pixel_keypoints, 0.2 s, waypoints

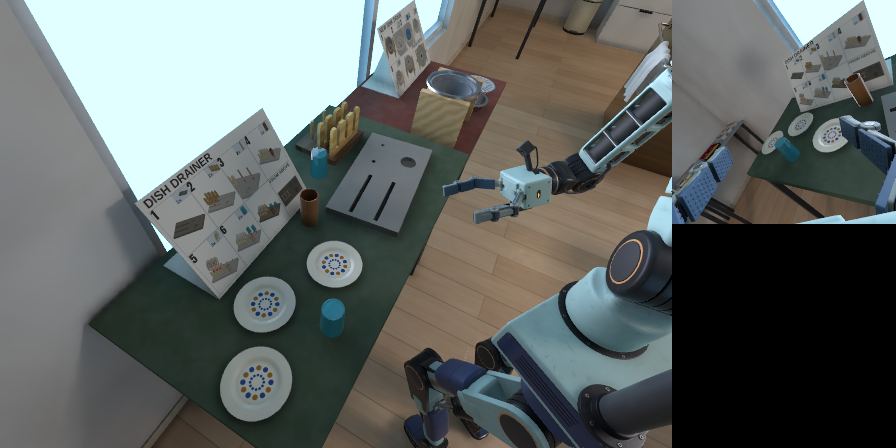R 265 -44 756, -97 25 -2, -13 -43 89, 138. Base. Camera 796, 4 -64 -77

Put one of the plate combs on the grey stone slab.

R672447502637490502605449502 B522486500
